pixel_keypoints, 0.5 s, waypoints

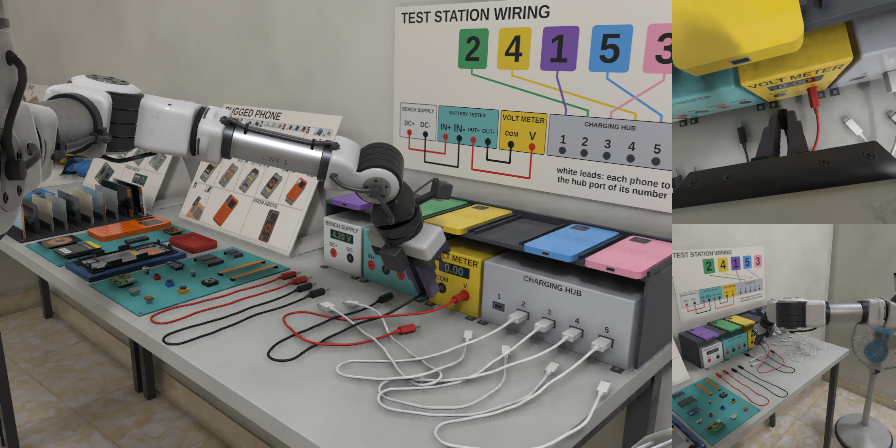R 139 96 981, 37 73 57, 70 19 -69, 11. Camera 407, -1 -96 -27

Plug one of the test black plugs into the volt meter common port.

R566510502584591498595596506
